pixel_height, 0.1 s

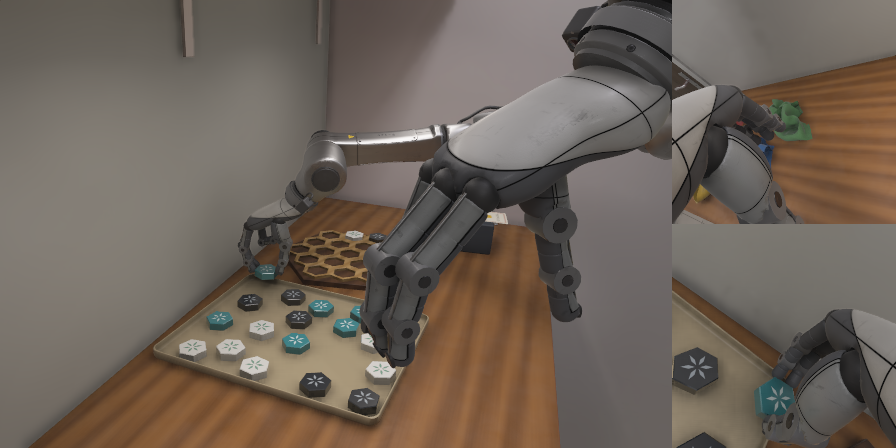R -116 464 971, 0 100 0, -95 0 31, 36, tips 14 24 134, 25 76 136, 7 77 135, -11 44 64. L 92 163 293, 0 100 0, 95 0 32, 104, tips 9 10 133, 25 -112 135, 6 -113 135, -11 -113 131. Base. Camera 514, 2 36 93, 100 -4 0

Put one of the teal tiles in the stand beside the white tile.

R276254058500516500485t501509498i499495499m500496499r500501499 L475307351 B500500500
